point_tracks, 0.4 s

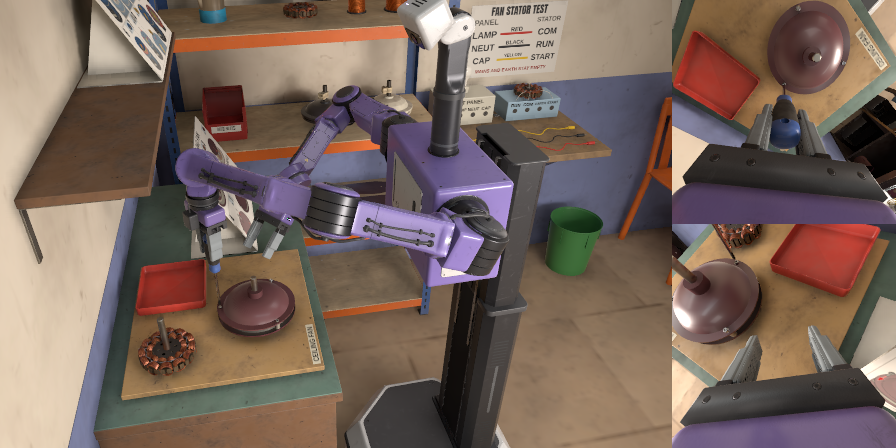R -210 65 1547, -46 89 -5, -75 -36 56, 66. L -284 59 1304, 1 84 54, 65 41 -64, 33. Base. Camera 988, -1 -84 -55
0: (277.8, 207.7, 1.552)
1: (268.0, 253.5, 1.523)
2: (246.5, 241.2, 1.571)
10: (203.0, 203.7, 1.240)
11: (216.0, 254.4, 1.287)
12: (204.0, 244.1, 1.322)
base: (0.000, 0.000, 0.000)

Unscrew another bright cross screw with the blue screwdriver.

0: (277.9, 207.7, 1.552)
1: (268.0, 253.4, 1.523)
2: (246.6, 241.1, 1.571)
10: (202.7, 204.8, 1.240)
11: (212.0, 252.2, 1.298)
12: (207.5, 248.3, 1.311)
